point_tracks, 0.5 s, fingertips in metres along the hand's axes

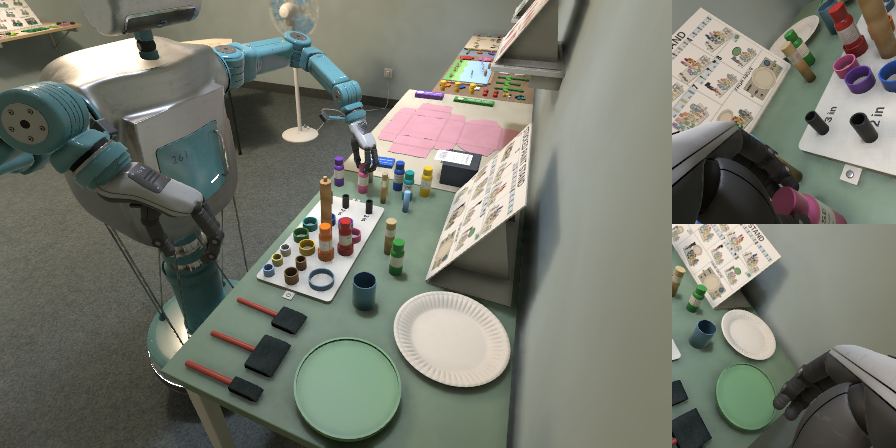R -208 35 527, 1 80 60, 100 4 -6, 41, tips 15 19 124, 21 75 126, 4 75 125. L 83 -177 1166, 1 79 61, -59 -49 64, 21, tips 15 -29 124, 21 -65 126, 4 -66 125. Base. Camera 1419, -1 -79 -61
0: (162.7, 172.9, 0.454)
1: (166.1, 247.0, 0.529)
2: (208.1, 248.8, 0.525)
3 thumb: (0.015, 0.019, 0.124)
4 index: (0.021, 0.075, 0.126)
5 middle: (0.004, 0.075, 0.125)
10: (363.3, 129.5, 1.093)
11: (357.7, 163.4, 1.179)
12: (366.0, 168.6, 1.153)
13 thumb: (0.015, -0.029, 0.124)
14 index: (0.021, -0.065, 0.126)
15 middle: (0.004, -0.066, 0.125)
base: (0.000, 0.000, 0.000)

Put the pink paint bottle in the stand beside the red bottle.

0: (162.7, 172.8, 0.454)
1: (166.0, 246.9, 0.529)
2: (208.3, 248.8, 0.525)
5 middle: (0.004, 0.074, 0.125)
10: (363.7, 113.8, 1.056)
11: (359.5, 150.9, 1.138)
12: (365.0, 154.1, 1.121)
13 thumb: (0.016, -0.041, 0.121)
14 index: (0.020, -0.057, 0.124)
15 middle: (0.004, -0.063, 0.124)
